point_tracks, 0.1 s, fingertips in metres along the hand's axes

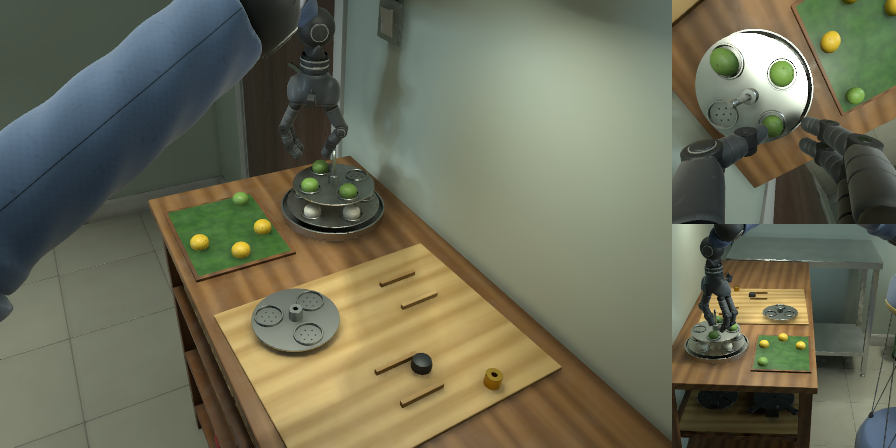R -53 -170 1242, -5 82 57, -99 -10 6, 41, tips 0 -33 176, 15 31 178, -15 32 178. Base. Camera 710, 3 -82 -57
0: (312.7, 95.9, 1.174)
1: (324.8, 148.2, 1.241)
2: (297.6, 145.5, 1.244)
3 thumb: (0.000, -0.033, 0.176)
4 index: (0.015, 0.031, 0.178)
5 middle: (-0.015, 0.032, 0.178)
base: (0.000, 0.000, 0.000)

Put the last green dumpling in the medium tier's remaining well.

0: (290.1, 94.6, 1.162)
1: (304.3, 147.6, 1.228)
2: (276.2, 144.7, 1.234)
4 index: (0.015, 0.033, 0.178)
